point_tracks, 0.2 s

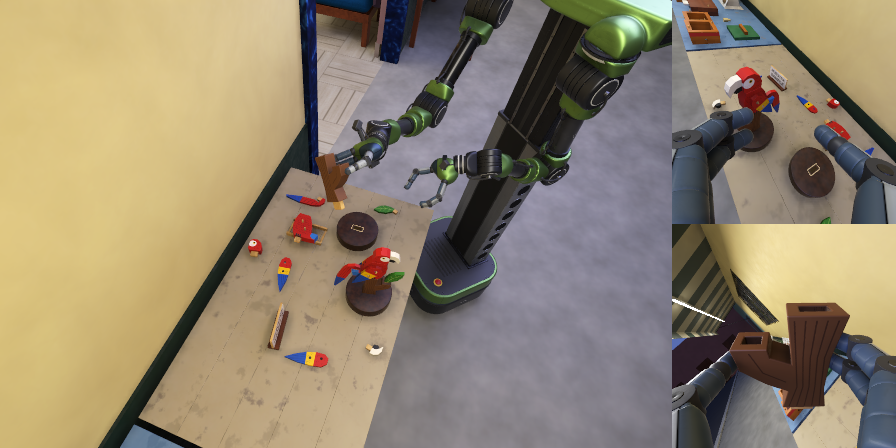R 4 -135 997, -71 51 -47, -60 -10 79, 81, tips 0 -50 145, 12 50 147, -12 47 147. L 256 -94 1261, -75 64 14, -57 -74 35, 59, tips 0 39 145, 12 -38 147, -12 -38 147. Base. Camera 1366, 2 -58 -82
0: (368.9, 148.8, 1.054)
1: (349.3, 169.0, 0.956)
2: (324.9, 169.2, 1.037)
3: (0.000, -0.050, 0.145)
4: (0.012, 0.050, 0.147)
5: (-0.012, 0.047, 0.147)
10: (445.5, 168.3, 1.245)
11: (407.6, 184.5, 1.275)
12: (423.7, 202.4, 1.247)
13: (0.000, 0.039, 0.145)
14: (0.012, -0.038, 0.147)
15: (-0.012, -0.038, 0.147)
base: (0.000, 0.000, 0.000)

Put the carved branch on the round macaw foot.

0: (370.6, 154.0, 1.120)
1: (353.9, 176.7, 1.030)
2: (331.9, 174.5, 1.093)
3: (0.000, -0.038, 0.145)
4: (0.012, 0.041, 0.147)
5: (-0.012, 0.036, 0.146)
10: (445.6, 168.4, 1.245)
11: (407.7, 184.6, 1.275)
12: (423.7, 202.5, 1.247)
14: (0.012, -0.037, 0.147)
